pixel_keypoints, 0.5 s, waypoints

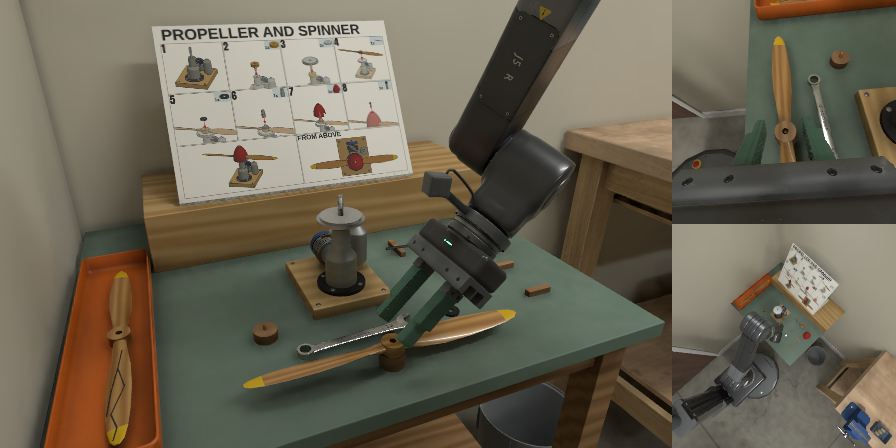R 72 114 554, -65 75 7, -36 -39 85, 42. Base. Camera 396, -1 -91 -42

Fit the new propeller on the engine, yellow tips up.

R625556515570694515545648514 B500500500
